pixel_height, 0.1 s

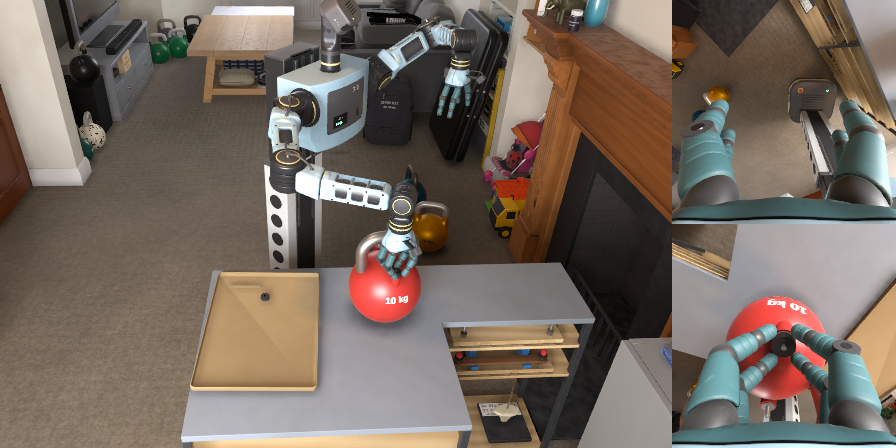R 179 956 1205, 0 100 0, -89 0 -46, 14, tips 19 -15 131, 19 15 131, -19 15 131, -19 -15 131. L 407 733 1800, 0 100 0, -60 0 -80, 112, tips 19 66 131, 19 -66 131, -19 -66 131, -19 66 131. Base. Camera 1158, 1 56 83, 100 -2 0

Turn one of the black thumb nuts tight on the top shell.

R395268203500428500501t500500500i500500500m500500500r500500500 L453106426 B500500500
